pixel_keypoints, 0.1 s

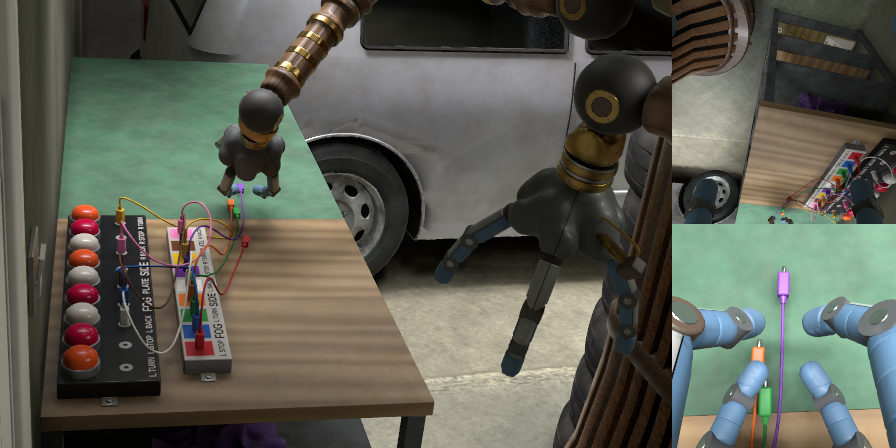R -187 -95 2127, -18 39 90, 74 66 -14, 48, tips 0 -34 179, 34 0 179, -1 34 179, -33 0 179. L 231 95 1200, -18 80 57, -36 49 -79, 195, tips 0 110 179, 110 0 179, 0 -110 179, -110 0 179. Base. Camera 885, 10 -90 -42

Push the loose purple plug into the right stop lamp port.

R414391509397414508419443509t500505500i494500500m501495500r505500500 L727497500 B500500500
